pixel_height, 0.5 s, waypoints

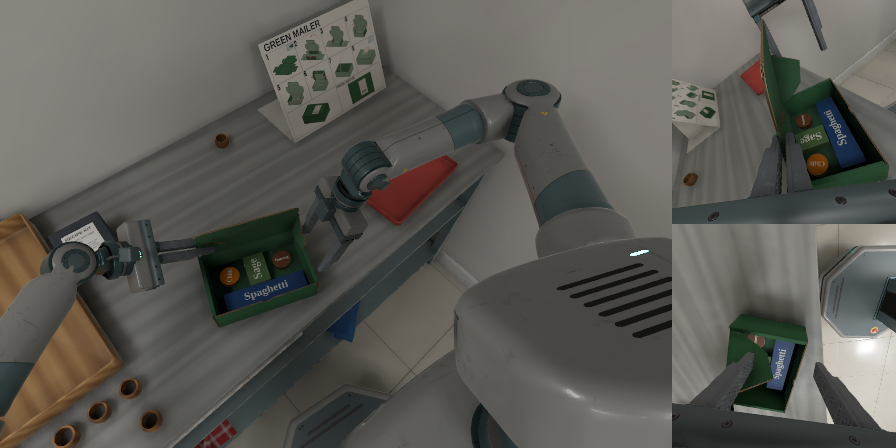R 13 793 424, -32 94 -13, 41 1 -91, 90. L -221 788 414, 69 55 47, 32 34 -88, 7. Base. Camera 961, 6 85 52, 100 -7 0

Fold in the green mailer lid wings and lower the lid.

R321260155502500498501 L213265150543500521493 B500500500
